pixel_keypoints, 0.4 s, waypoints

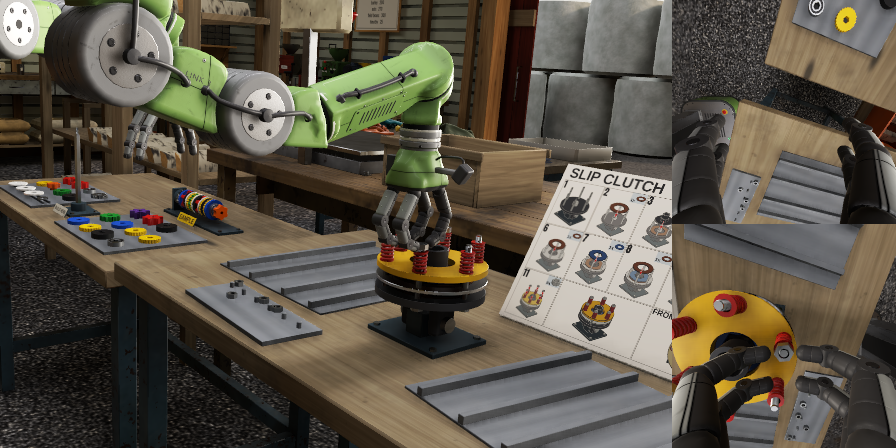R 112 36 1106, -5 98 21, -67 13 -74, 24, tips 18 -20 131, 18 20 131, -18 20 131, -18 -20 131. L -369 -155 1572, -6 97 22, 56 -15 81, 126, tips 19 74 147, 18 -74 147, -18 -74 146, -18 74 147. Base. Camera 1250, 6 -97 -22

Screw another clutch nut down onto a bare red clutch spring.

R579417486569533489575543483t500501500i500500500m500500500r500500500 L326304500t500499501i500501500m500500500r500501499 B500500500
